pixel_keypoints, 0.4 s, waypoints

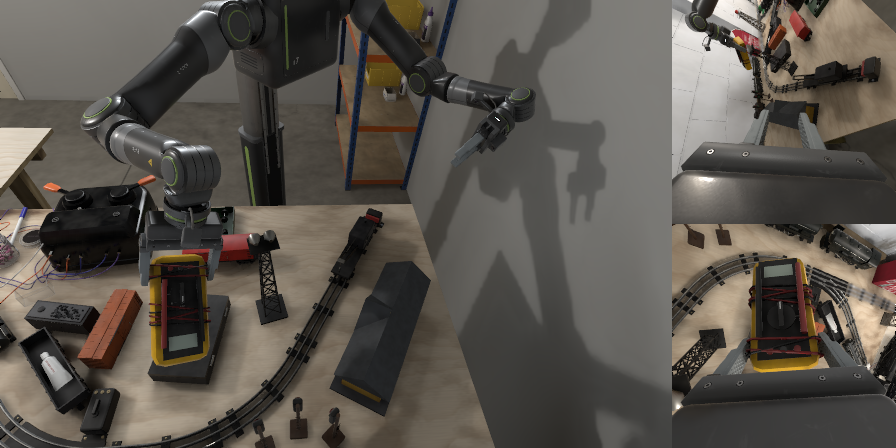R -278 90 628, -30 83 48, -84 0 -54, 95. L 306 -165 887, -76 65 -5, 12 22 97, 42. Camera 824, 6 -69 -72

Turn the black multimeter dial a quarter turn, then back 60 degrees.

R373455424397545432339574390 L659335444625401455620380465
